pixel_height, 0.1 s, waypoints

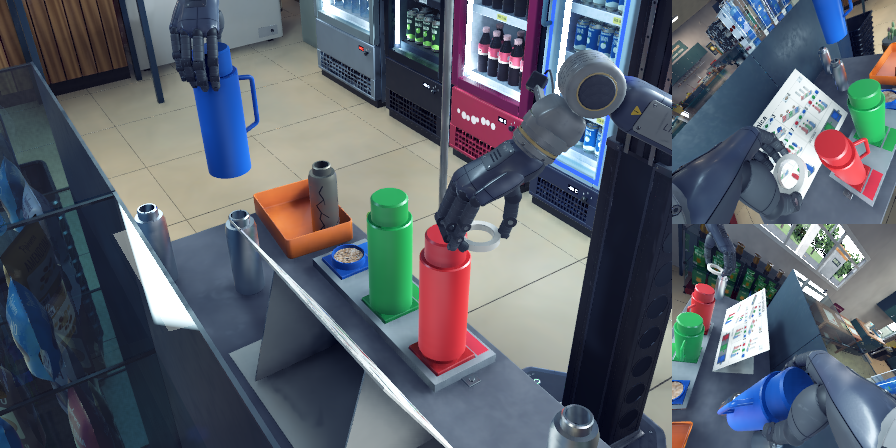R -224 418 1096, 0 100 0, 1 0 -100, 69, tips 16 5 125, 22 89 125, 4 89 126, -14 81 122, -27 84 109. L 160 532 766, 0 100 1, 100 0 6, 50, tips 15 -13 124, 21 -80 125, 4 -78 126, -12 -73 122, -28 -90 109. Base. Camera 844, -3 55 83, 100 6 0

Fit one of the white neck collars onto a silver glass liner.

R214072426500500500485t500526497i498484499m501492499r500499500 L515257317500495499486t501486498i500508499m500507499r500500500l500500500 B500500500
